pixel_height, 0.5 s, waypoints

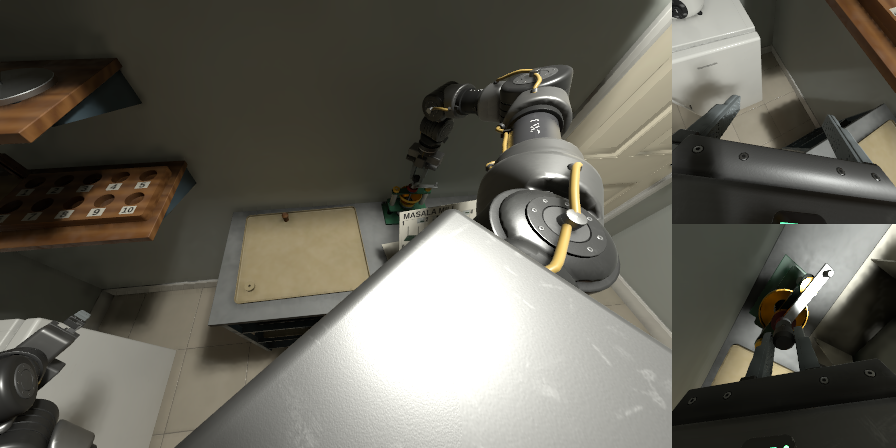R 308 585 649, 0 100 0, 80 0 -60, 27. L -547 476 67, -61 69 38, 54 0 84, 110. Base. Head -41 54. Camera 814, 0 81 59, 100 0 0

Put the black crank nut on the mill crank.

R415179213500502500489 L046343338 B500500500
